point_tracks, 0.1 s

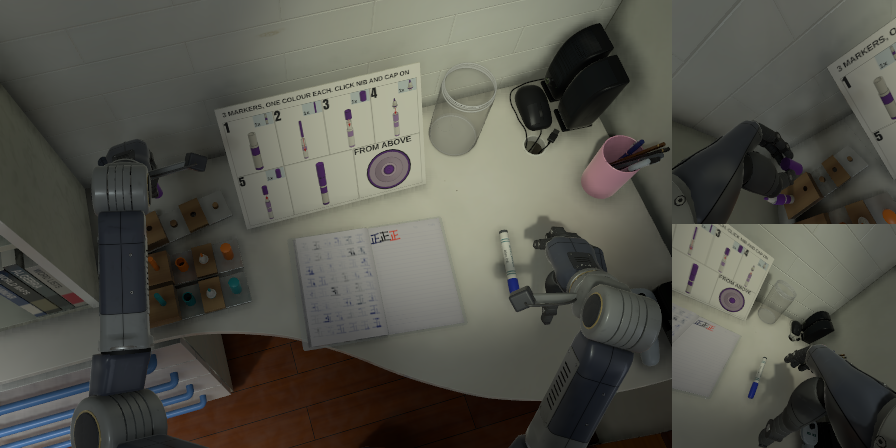R 318 85 973, -1 39 92, 7 -92 39, 96, tips 15 -12 123, 21 106 124, 4 106 125, -13 107 122, -28 104 102. L -307 -66 1059, -1 38 92, 37 86 -35, 12, tips 15 -33 124, 24 -60 125, 6 -59 125, -10 -42 58, -21 -41 52. Base. Camera 1132, 1 -39 -92
0: (571.4, 251.0, 0.863)
1: (546.1, 315.7, 0.951)
2: (541.4, 243.1, 0.996)
3: (0.015, -0.012, 0.123)
4: (0.021, 0.106, 0.124)
5: (0.004, 0.106, 0.125)
6: (-0.013, 0.107, 0.122)
7: (-0.028, 0.104, 0.102)
10: (129.1, 147.4, 0.949)
11: (152.4, 191.3, 1.054)
12: (147.3, 175.1, 1.065)
13: (0.015, -0.033, 0.124)
14: (0.024, -0.060, 0.125)
15: (0.006, -0.059, 0.125)
16: (-0.010, -0.042, 0.058)
17: (-0.021, -0.041, 0.052)
base: (0.000, 0.000, 0.000)

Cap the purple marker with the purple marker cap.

0: (571.2, 251.0, 0.863)
1: (546.0, 315.7, 0.951)
2: (541.3, 243.1, 0.996)
10: (96.3, 159.6, 0.938)
11: (122.3, 199.7, 1.045)
12: (119.3, 189.5, 1.052)
13: (0.016, -0.041, 0.122)
14: (0.023, -0.056, 0.124)
15: (0.006, -0.056, 0.124)
16: (-0.010, -0.042, 0.059)
